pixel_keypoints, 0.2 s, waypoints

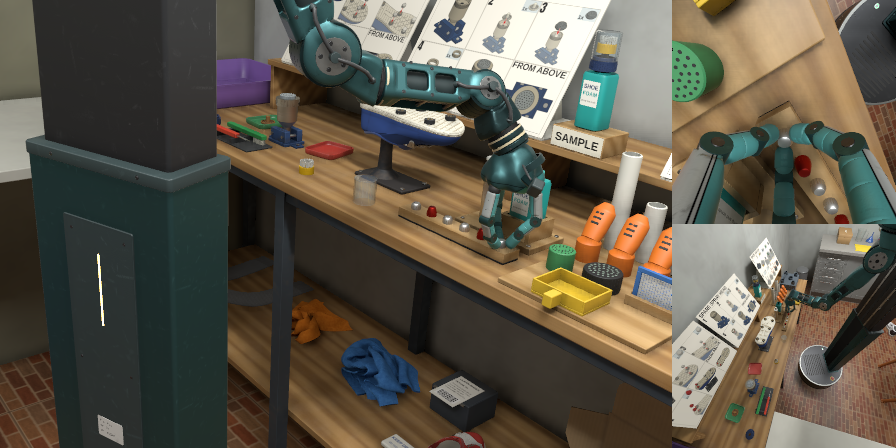R 275 23 1222, -7 93 37, -93 -19 31, 13, tips 0 -14 152, 13 7 152, -13 8 152. Base. Camera 504, 6 -92 -38

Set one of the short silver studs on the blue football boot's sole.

R675418500670522502658519499t500510494i487492492m513492492 B500500500
